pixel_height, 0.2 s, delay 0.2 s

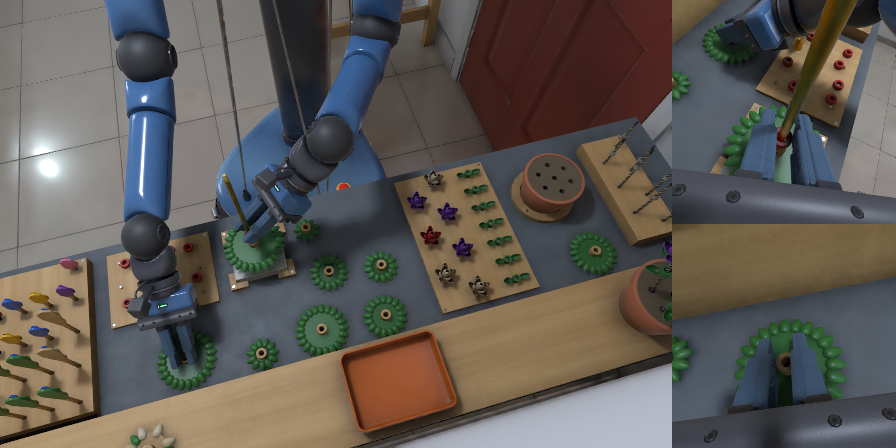R -284 860 160, 20 60 -77, -97 0 -25, 18. L -170 775 364, -67 60 -43, -54 0 84, 18. Base. Camera 883, -2 90 44, 100 2 0

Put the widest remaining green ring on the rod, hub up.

R182357023500500500482 L250236083500500500510 B500500500
